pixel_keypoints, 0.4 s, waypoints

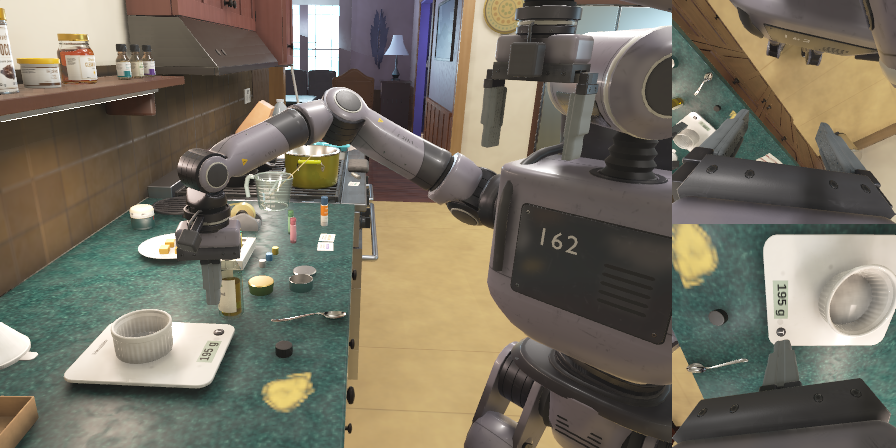R -201 116 813, -2 94 35, -99 3 -13, 0. L 236 -100 606, -2 94 33, 67 25 -70, 94. Camera 468, 2 -95 -33

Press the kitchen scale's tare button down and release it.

R374506502386607502370608501 L706222501
